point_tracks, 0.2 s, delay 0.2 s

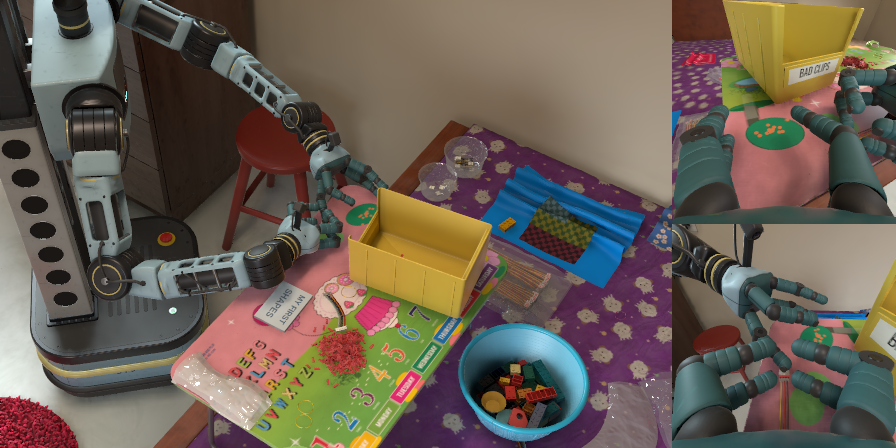R -23 -20 2028, 51 -45 73, 85 39 -35, 12, tips 19 -14 109, 19 14 109, -19 14 109, -19 -15 109. L 37 -47 2053, 50 82 -28, -84 38 -38, 64, tips 19 14 131, 19 -66 131, -19 -66 131, -19 67 131. Camera 2259, 0 -67 -75
0: (292.2, 240.6, 1.941)
1: (317.1, 210.0, 2.034)
2: (330.6, 216.1, 2.023)
3: (0.019, -0.014, 0.109)
4: (0.019, 0.014, 0.109)
5: (-0.019, 0.014, 0.109)
6: (-0.019, -0.015, 0.109)
10: (324.1, 153.7, 2.087)
11: (336.0, 207.7, 2.037)
12: (369.9, 192.4, 2.069)
13: (0.019, 0.014, 0.131)
14: (0.019, -0.066, 0.131)
15: (-0.019, -0.066, 0.131)
16: (-0.019, 0.067, 0.131)

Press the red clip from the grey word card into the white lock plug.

0: (292.9, 239.8, 1.940)
1: (319.6, 210.2, 2.032)
2: (329.4, 214.7, 2.024)
3: (0.019, -0.009, 0.109)
4: (0.019, 0.009, 0.109)
5: (-0.019, 0.009, 0.109)
6: (-0.019, -0.010, 0.109)
10: (324.0, 155.7, 2.090)
11: (336.1, 210.1, 2.042)
12: (370.2, 194.0, 2.073)
13: (0.019, 0.015, 0.132)
15: (-0.019, -0.067, 0.131)
